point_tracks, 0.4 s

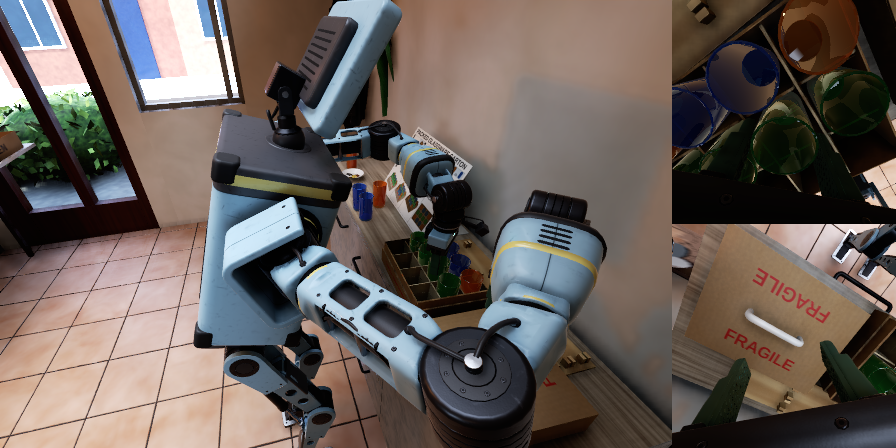R 328 161 599, 3 82 57, -82 -30 48, 70. L 278 107 877, 3 83 56, -56 48 -68, 55. Base. Camera 689, -3 -83 -56
0: (532.2, 260.6, 0.531)
1: (539.2, 320.5, 0.578)
2: (486.5, 299.7, 0.621)
10: (444.3, 226.1, 0.811)
11: (432.5, 270.5, 0.852)
12: (442.1, 255.1, 0.903)
base: (0.000, 0.000, 0.000)

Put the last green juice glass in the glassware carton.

0: (532.0, 260.6, 0.531)
1: (539.1, 320.5, 0.578)
2: (486.3, 299.7, 0.621)
10: (443.6, 229.7, 0.817)
11: (431.0, 275.3, 0.853)
12: (442.5, 256.7, 0.914)
